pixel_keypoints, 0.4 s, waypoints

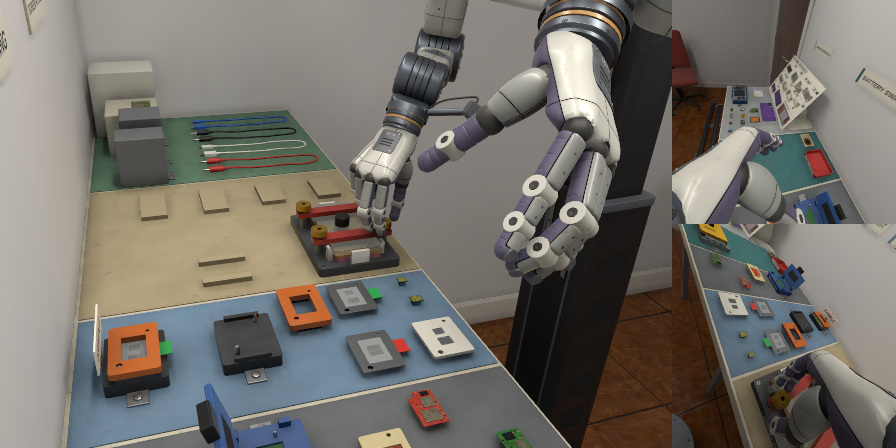R 76 -7 938, -2 89 46, -58 36 -73, 37, tips 15 20 124, 23 72 126, 7 72 125, -10 40 66, -21 39 60. L 93 -17 420, -71 67 19, -32 -55 77, 96, tips 15 12 123, 21 -106 124, 4 -106 125, -13 -107 122, -28 -104 102. Base. Camera 480, 3 -89 -46

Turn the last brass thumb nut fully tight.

R553383500558482503537503497t500494500i500507499m500508500r500500499l500501499 L768274501 B500500500
